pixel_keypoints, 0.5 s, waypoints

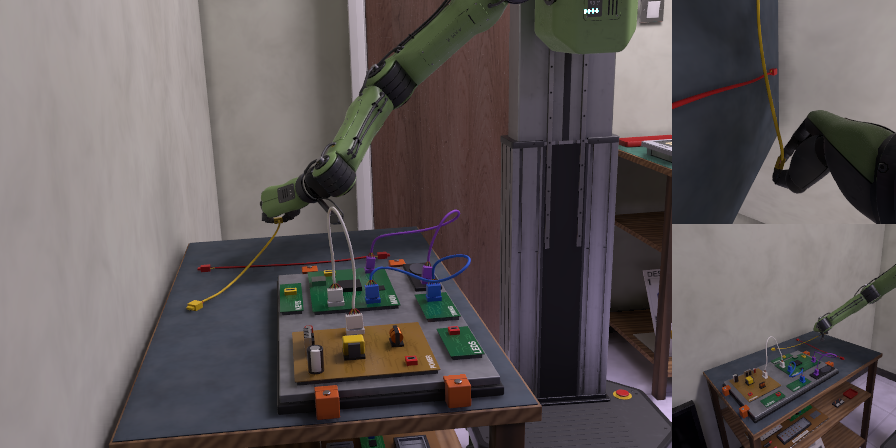R -128 -12 1608, -13 31 94, -98 9 -16, 5, tips 15 32 124, 15 60 125, 6 44 64, -10 43 56. Base. Camera 1271, -5 -96 -27

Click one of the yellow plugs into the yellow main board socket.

R443447497445476497437477497t502519493i503482492m500500500r500499500
